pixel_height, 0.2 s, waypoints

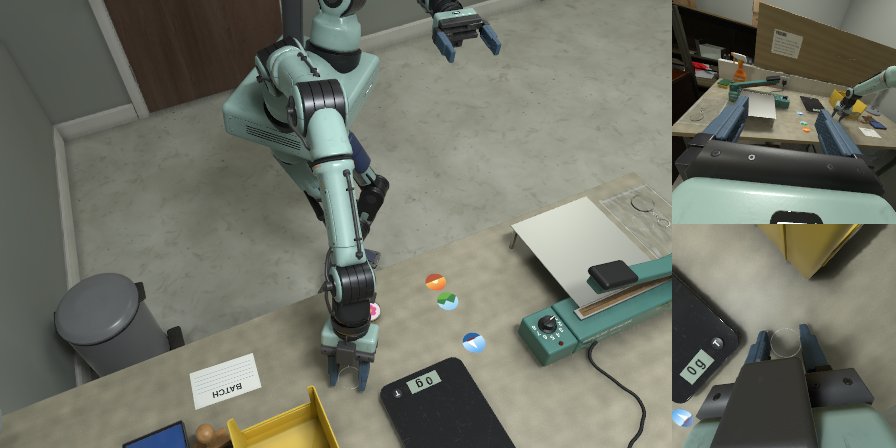R -40 948 431, -8 94 -33, -98 0 21, 43. L 252 658 1036, 25 7 -97, -97 -5 -25, 94. Camera 968, -5 76 65, 100 7 0

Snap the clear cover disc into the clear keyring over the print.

R356338064500500500499 L473049312
